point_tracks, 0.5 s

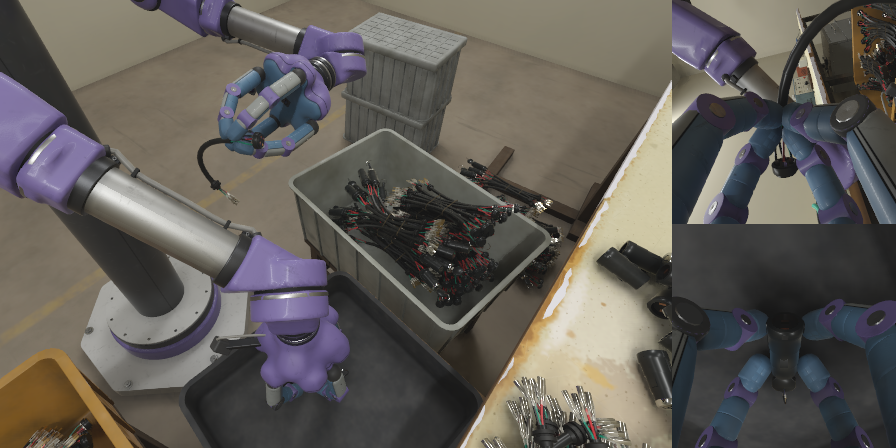R -45 250 640, 3 65 76, 63 -60 49, 37, tips 0 -29 178, 29 2 178, 2 28 178, -27 -1 177. L -139 -122 542, -55 64 -54, -43 33 84, 3, tips 0 9 177, 12 -1 177, 2 -13 178, -11 0 176. Camera 1195, 0 -64 -76
0: (300.8, 343.4, 0.550)
1: (296.2, 387.2, 0.627)
2: (319.0, 360.2, 0.654)
3: (0.000, -0.029, 0.178)
4: (0.029, 0.002, 0.178)
5: (0.002, 0.028, 0.178)
6: (-0.027, -0.001, 0.177)
10: (288.5, 97.1, 0.607)
11: (234.3, 140.9, 0.552)
12: (237.8, 132.4, 0.533)
13: (0.000, 0.009, 0.177)
14: (0.012, -0.001, 0.177)
15: (0.002, -0.013, 0.178)
16: (-0.011, 0.000, 0.176)

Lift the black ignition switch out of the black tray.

0: (299.0, 340.4, 0.528)
1: (299.9, 377.7, 0.614)
2: (314.0, 361.2, 0.629)
3: (0.000, -0.015, 0.171)
4: (0.010, -0.003, 0.168)
5: (-0.004, 0.008, 0.167)
6: (-0.007, 0.004, 0.167)
10: (288.5, 97.1, 0.607)
11: (234.5, 140.3, 0.551)
12: (237.6, 132.9, 0.534)
13: (0.007, -0.007, 0.166)
14: (-0.022, 0.009, 0.150)
15: (-0.015, 0.028, 0.141)
16: (0.019, -0.017, 0.151)
